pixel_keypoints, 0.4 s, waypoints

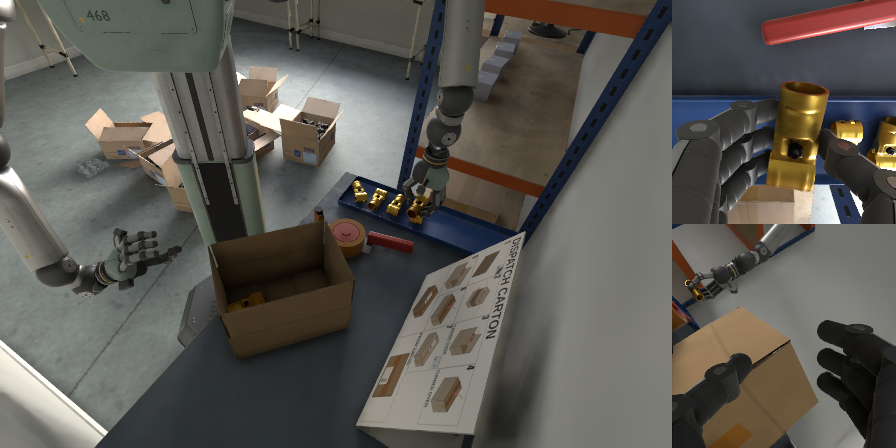R -395 55 803, 90 -36 -24, -34 -24 -91, 50, tips 0 -34 145, 23 33 146, 0 33 147, -23 33 147. L 236 -50 968, -4 70 71, -84 -41 35, 26, tips 0 31 145, 23 -11 147, 0 -13 146, -23 -10 147. Base. Camera 776, 4 -69 -72

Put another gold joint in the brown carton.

R288561500340538504314530496t500500500i500500500m500501500r500500500 L566408397552463405563470408t500479494i500514494m500509497r500512495 B500500500
